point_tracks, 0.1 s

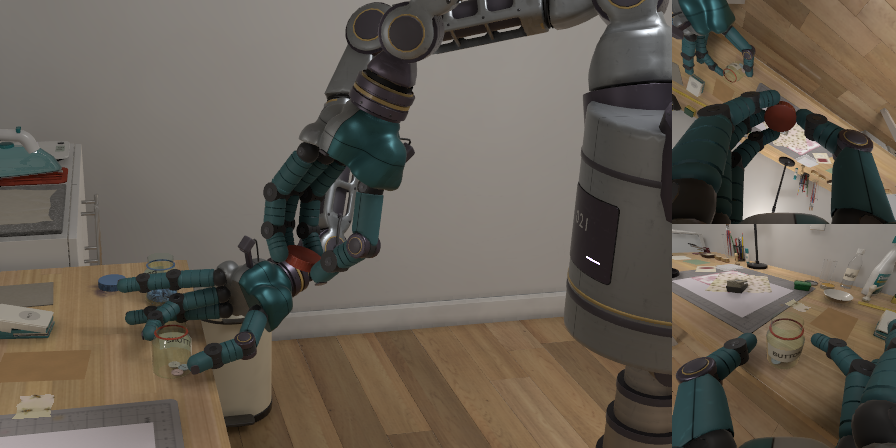R -266 203 1618, -70 44 -57, -71 -34 61, 95, tips 0 -63 232, 37 164 207, 0 61 235, -37 164 207. L -39 44 1379, -40 86 33, 65 52 -56, 48, tips 0 34 231, 37 -18 230, 0 -43 236, -37 -20 231. Camera 796, 2 -94 -34
0: (230.9, 308.5, 1.687)
1: (198.4, 357.9, 1.583)
2: (156.4, 329.3, 1.654)
3: (0.000, -0.063, 0.232)
4: (0.037, 0.164, 0.207)
5: (0.000, 0.061, 0.235)
6: (-0.037, 0.164, 0.207)
10: (341.4, 180.6, 1.340)
11: (323.0, 266.2, 1.360)
12: (292.9, 241.0, 1.398)
13: (0.000, 0.034, 0.231)
14: (0.037, -0.018, 0.230)
15: (0.000, -0.043, 0.236)
16: (-0.037, -0.020, 0.231)

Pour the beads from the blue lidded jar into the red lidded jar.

0: (241.3, 300.2, 1.701)
1: (209.8, 348.7, 1.597)
2: (167.4, 320.6, 1.667)
4: (0.037, 0.164, 0.206)
6: (-0.037, 0.164, 0.206)
10: (341.5, 180.5, 1.340)
11: (319.7, 263.3, 1.364)
12: (296.2, 243.5, 1.394)
13: (0.000, 0.013, 0.224)
14: (0.037, -0.017, 0.230)
15: (0.000, -0.011, 0.226)
16: (-0.037, -0.018, 0.231)
